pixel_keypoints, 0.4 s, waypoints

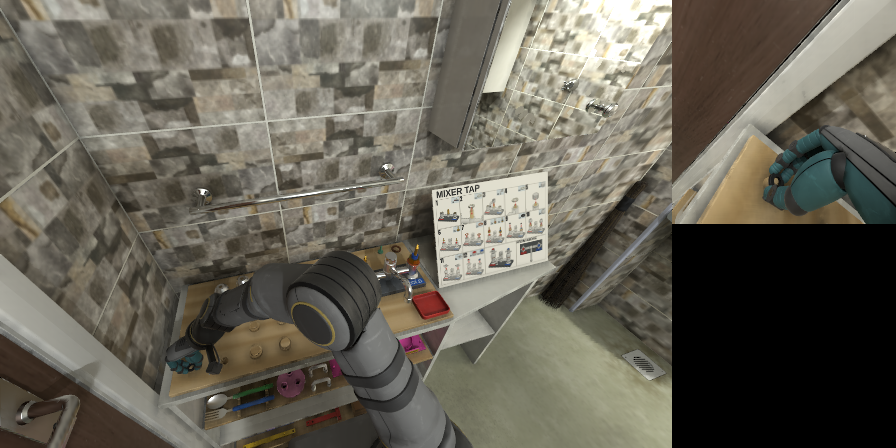R -332 327 609, -4 78 63, -99 3 -10, 12, tips 13 27 104, 20 50 106, 5 52 105. Camera 667, 0 -78 -63

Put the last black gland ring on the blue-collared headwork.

R348646472369689474360690477t501509498i499496498m500496499
